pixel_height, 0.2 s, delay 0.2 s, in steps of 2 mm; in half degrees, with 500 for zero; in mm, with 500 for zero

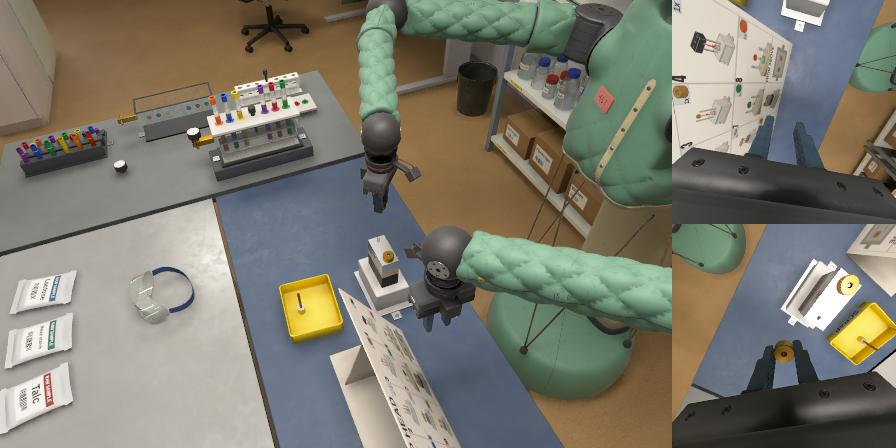R 56 835 847, 1 100 1, -40 1 -92, 25. L 142 825 505, 0 100 0, 94 0 33, 29. Camera 1863, -5 73 68, 100 6 0

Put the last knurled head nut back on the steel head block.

R378229501499472501495 L436321519500500500500
